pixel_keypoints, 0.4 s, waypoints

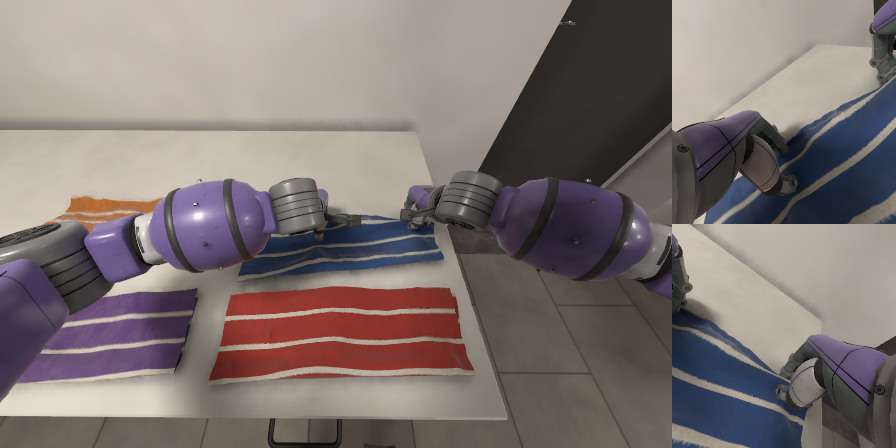R 169 0 589, -2 60 80, 0 -80 60, 1, tips 17 43 121, 20 58 125, 4 58 124, -13 54 122. L -35 7 583, 2 59 81, 0 81 -59, 35, tips 15 -22 124, 21 -71 125, 4 -74 125, -12 -71 122. Base. Head 0 52. Camera 1279, 0 -62 -79

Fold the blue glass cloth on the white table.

R589444506574504508572496501t500508497i500492497m500498499r500500500 L479454495483516512484500484t502483496i500511498m500509499r500507500 B500500500 E500501
